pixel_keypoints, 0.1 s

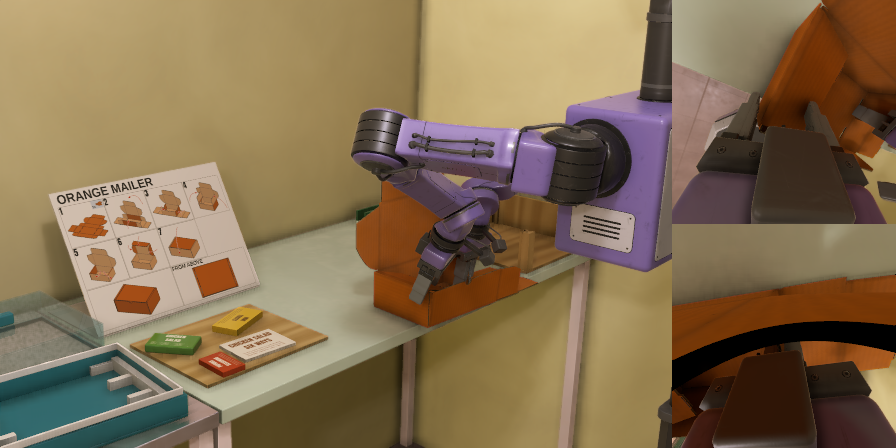R 285 132 2062, -13 91 40, 71 -19 67, 6. L 181 129 1864, -26 75 61, 48 -45 76, 66. Base. Camera 1554, 1 -96 -29

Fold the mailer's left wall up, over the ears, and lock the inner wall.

R633520503622593503627590500 L597534516588587511566608517 B500500500
